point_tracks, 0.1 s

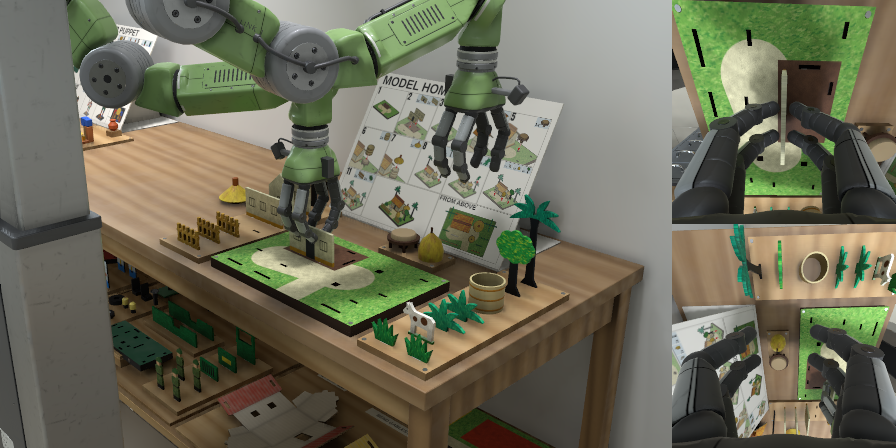R 207 -90 1218, 0 94 35, -73 24 -64, 58, tips 18 -37 147, 18 36 147, -18 36 147, -18 -36 147. L -41 10 1319, 0 93 36, 73 -25 64, 10, tips 18 13 146, 18 -13 147, -18 -13 147, -18 12 146. Base. Camera 535, 0 -93 -35
0: (474.3, 87.4, 1.175)
1: (484.6, 160.0, 1.243)
2: (453.4, 169.9, 1.193)
3: (0.018, -0.037, 0.147)
4: (0.018, 0.036, 0.147)
5: (-0.018, 0.036, 0.147)
6: (-0.018, -0.036, 0.147)
10: (309.6, 160.1, 1.275)
11: (317.2, 226.9, 1.328)
12: (303.9, 231.4, 1.309)
13: (0.018, 0.013, 0.146)
14: (0.018, -0.013, 0.147)
15: (-0.018, -0.013, 0.147)
16: (-0.018, 0.012, 0.146)
base: (0.000, 0.000, 0.000)

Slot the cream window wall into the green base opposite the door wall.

0: (474.0, 87.3, 1.175)
1: (484.6, 160.0, 1.243)
2: (453.2, 169.9, 1.193)
4: (0.018, 0.037, 0.147)
5: (-0.018, 0.037, 0.147)
6: (-0.018, -0.037, 0.147)
10: (309.7, 159.3, 1.275)
11: (317.7, 225.9, 1.328)
12: (303.6, 230.7, 1.308)
14: (0.018, -0.014, 0.147)
15: (-0.018, -0.014, 0.146)
16: (-0.018, 0.013, 0.146)
